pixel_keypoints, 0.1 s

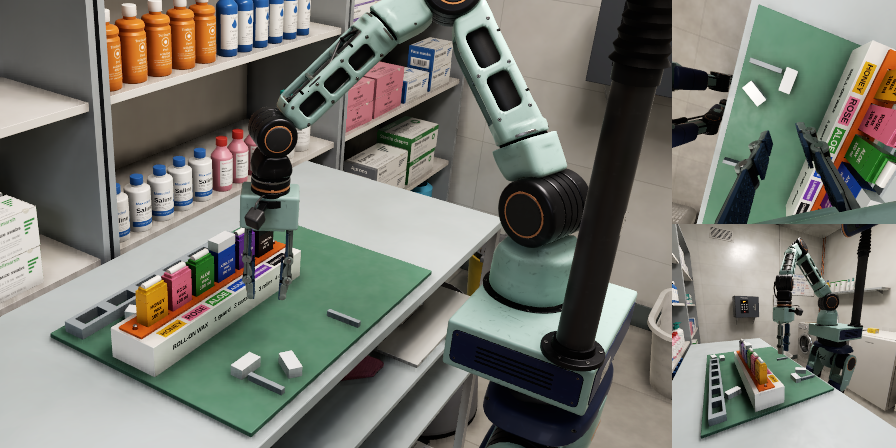R -119 106 1382, -7 89 44, -100 -4 -7, 41. Base. Camera 847, 6 -90 -44

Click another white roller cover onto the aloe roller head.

R444531487459622490424625484 B500500500
